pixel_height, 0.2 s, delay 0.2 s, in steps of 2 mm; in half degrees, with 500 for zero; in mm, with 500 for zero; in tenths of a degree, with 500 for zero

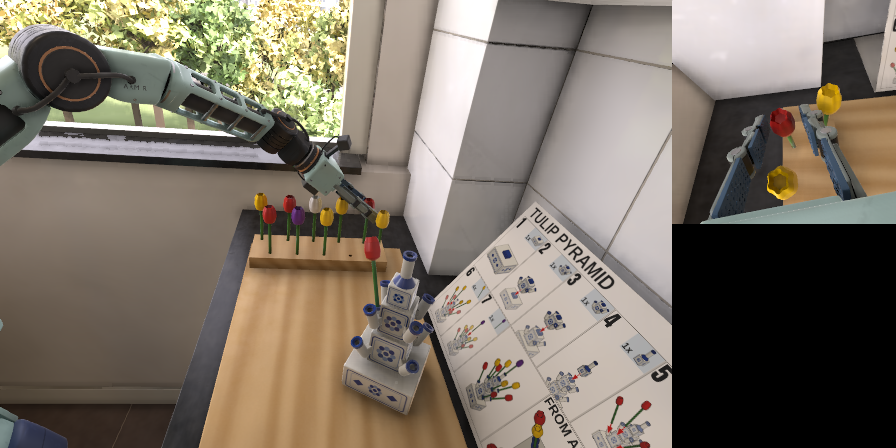R 107 409 774, 75 64 16, 21 -1 -98, 44. Base. Camera 1468, 4 51 86, 100 -8 0

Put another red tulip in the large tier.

R367207530500500500475
